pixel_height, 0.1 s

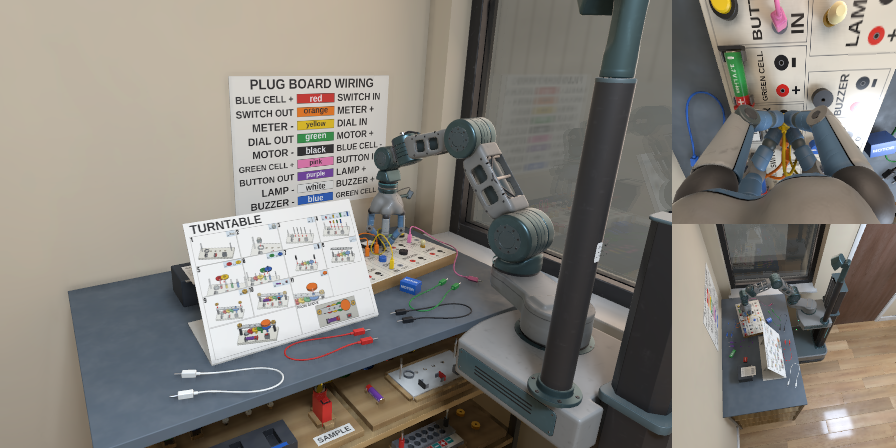R 162 541 1406, 0 100 0, -13 0 -99, 5, tips 0 -12 157, 11 0 157, 0 13 157, -13 0 157. Base. Camera 610, 1 33 94, 100 -2 0

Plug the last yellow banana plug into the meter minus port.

R384240069500500500495t500523485i466500474m500466475r535500475 B500500500
